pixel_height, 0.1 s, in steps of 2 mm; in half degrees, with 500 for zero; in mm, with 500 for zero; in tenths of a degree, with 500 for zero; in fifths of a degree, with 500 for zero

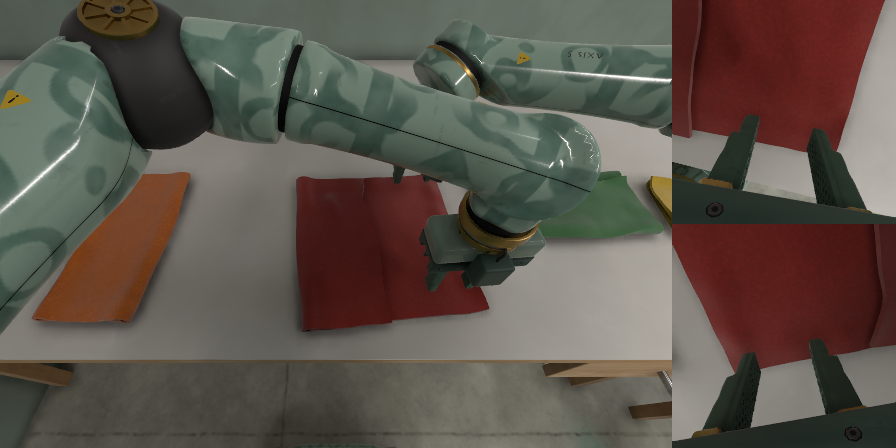R 132 380 378, 0 98 20, -100 1 -9, 41. L 155 379 180, 0 100 0, 100 0 9, 41. Base. Head 0 54. Camera 1227, 0 81 58, 100 0 0

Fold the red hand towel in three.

R423174421500500500500 L465280422500500500500 B500500500 E500501
